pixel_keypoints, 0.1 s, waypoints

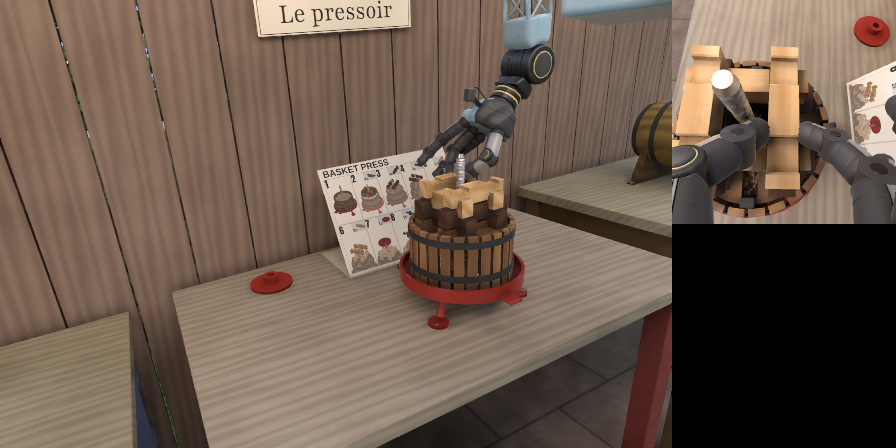R 268 -114 946, -54 84 3, -41 -29 86, 21, tips 0 -24 175, 30 95 176, 0 20 177, -30 97 176. Camera 525, -9 -93 -34

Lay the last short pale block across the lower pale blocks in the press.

R650354501624425507616422495t500507498i500500500m500488496r500500500
